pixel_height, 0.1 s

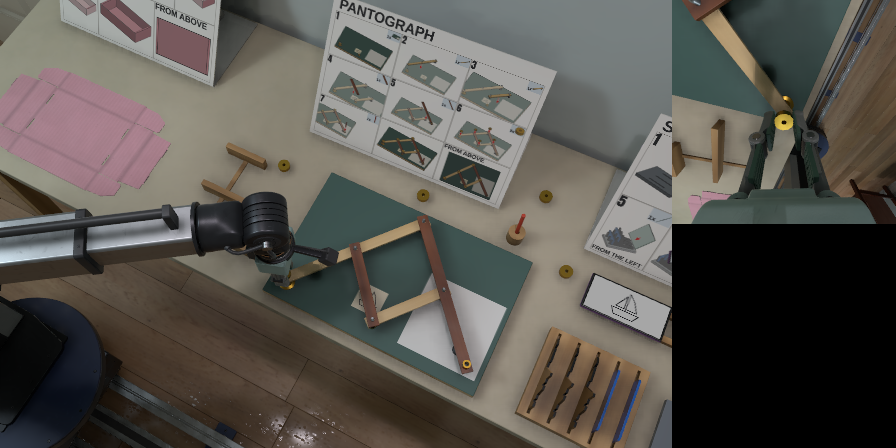R -153 1164 415, 0 100 0, -16 0 -99, 22. Base. Camera 1239, -5 92 40, 100 5 0

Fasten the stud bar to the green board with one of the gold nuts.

R283272069500500500478
